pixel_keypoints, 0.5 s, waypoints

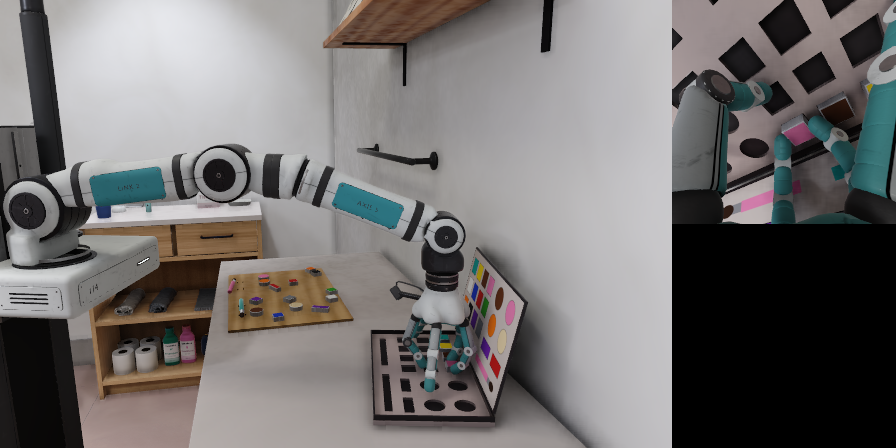R 197 262 938, 1 98 20, 100 -1 -5, 47, tips 0 -31 146, 108 -35 134, 20 25 146, -20 25 146, -104 -33 137. Base. Camera 474, -2 -98 -20

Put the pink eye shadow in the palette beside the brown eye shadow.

R603616500581705500622704500t500493501i504499496m502505500r498505500l491497493 B500500500
